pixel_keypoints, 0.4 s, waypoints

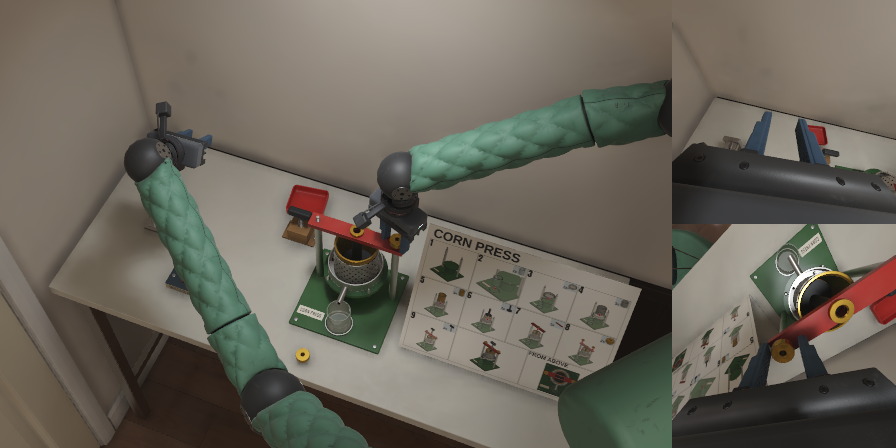R 119 33 1709, 1 57 82, -72 -57 40, 39. L -288 -179 1770, 29 -31 91, 94 27 -21, 34. Base. Camera 2482, -1 -57 -82

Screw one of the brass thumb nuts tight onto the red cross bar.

R562469499574520508545525491 L336389500 B500500500
